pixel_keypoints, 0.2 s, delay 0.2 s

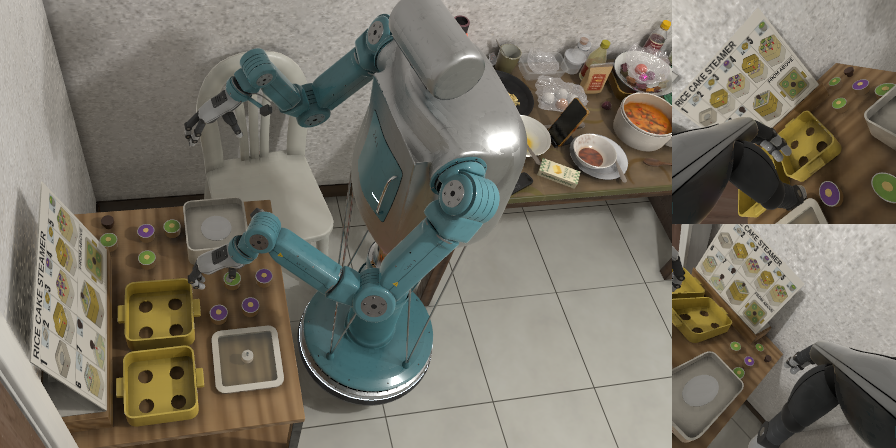R -295 -213 1738, -12 57 81, -95 17 -25, 96, tips 15 -12 123, 21 106 124, 4 106 125. L -278 129 1638, -10 57 82, 97 -12 20, 47, tips 15 -16 124, 24 -77 125, 6 -79 125. Base. Camera 1624, 12 -57 -81

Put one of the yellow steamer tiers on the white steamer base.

R378317500403364500356374500 L355565533371602530346605531t500495500i500503500m500505500
